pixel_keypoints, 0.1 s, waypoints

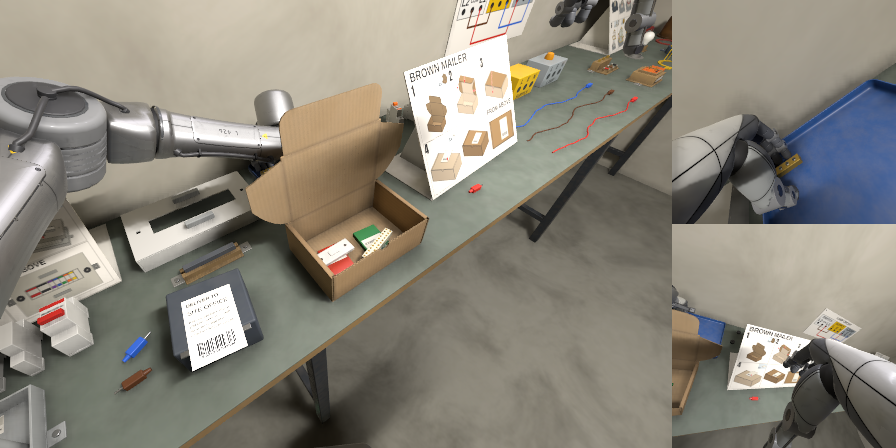R 329 -252 383, 0 69 73, -9 -72 69, 104, tips 9 -10 133, 25 112 135, 7 113 135, -11 113 131. L -172 -148 808, 0 68 73, 62 58 -54, 39, tips 14 -23 134, 25 -78 136, 6 -79 135, -11 -79 131. Base. Camera 506, 0 -69 -73

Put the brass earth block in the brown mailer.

R831082499791228499725188499 L429357502440425504431411498t501496501i500506500m500505500r500504500 B500500500
